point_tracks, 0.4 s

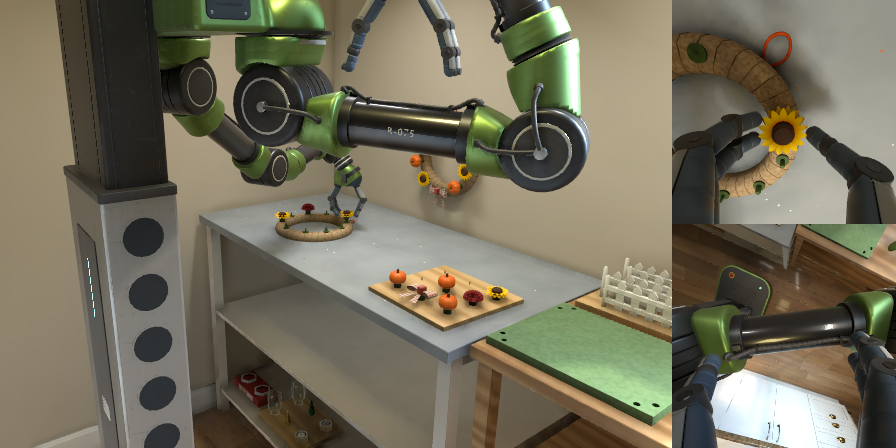R 86 -218 778, -2 95 30, 90 15 -42, 126, tips 0 -75 146, 12 74 147, -12 74 147. L 36 -40 1858, -1 96 29, 94 11 -31, 44, tips 0 31 146, 12 -30 146, -12 -31 147. Base. Camera 1371, 1 -96 -30
0: (403.2, -35.1, 0.742)
1: (349.3, 59.9, 0.808)
2: (451.5, 63.3, 0.748)
3: (0.000, -0.075, 0.146)
4: (0.012, 0.074, 0.147)
5: (-0.012, 0.074, 0.147)
10: (346.8, 173.9, 1.823)
11: (355.6, 211.5, 1.848)
12: (336.7, 209.5, 1.868)
13: (0.000, 0.031, 0.146)
14: (0.012, -0.030, 0.146)
15: (-0.012, -0.031, 0.147)
base: (0.000, 0.000, 0.000)

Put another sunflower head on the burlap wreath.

0: (403.2, -35.1, 0.742)
1: (349.4, 60.0, 0.809)
2: (451.5, 63.3, 0.748)
10: (346.7, 175.6, 1.825)
11: (355.5, 213.0, 1.850)
12: (336.8, 211.0, 1.870)
13: (0.000, 0.032, 0.145)
14: (0.012, -0.031, 0.146)
